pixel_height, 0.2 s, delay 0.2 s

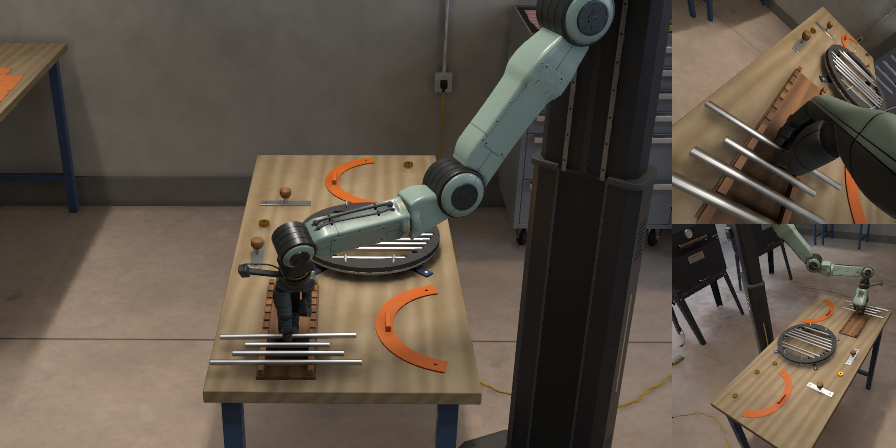R -105 1107 1676, -1 98 -21, 1 21 98, 6, tips 19 44 148, 31 69 150, 7 70 149, -13 49 71. Base. Camera 1140, 0 45 89, 100 0 0

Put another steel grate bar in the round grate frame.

R288305093502500500494t503525490i498487495m500489495r500501497 B500500500
